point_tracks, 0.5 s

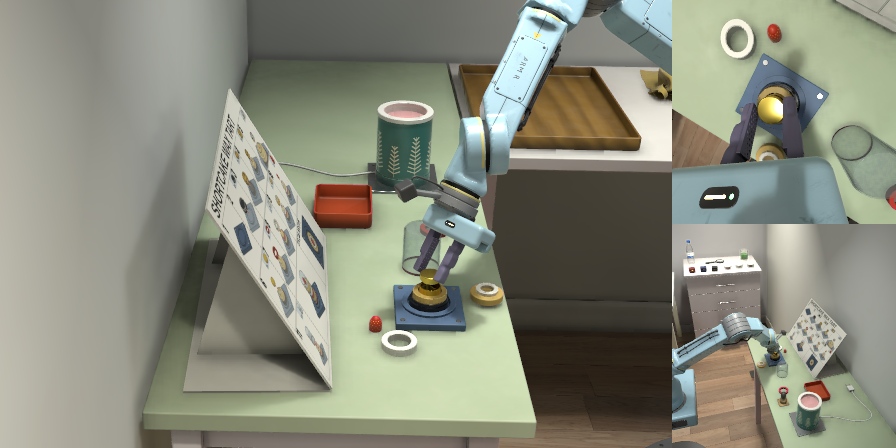R 129 60 1451, -44 90 4, -64 -35 68, 30. Camera 782, 1 -89 -46
0: (460.4, 190.2, 1.446)
1: (435.6, 270.7, 1.434)
2: (411.6, 257.8, 1.468)

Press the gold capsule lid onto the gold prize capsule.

0: (460.6, 192.3, 1.446)
1: (434.3, 272.0, 1.436)
2: (413.1, 260.5, 1.466)
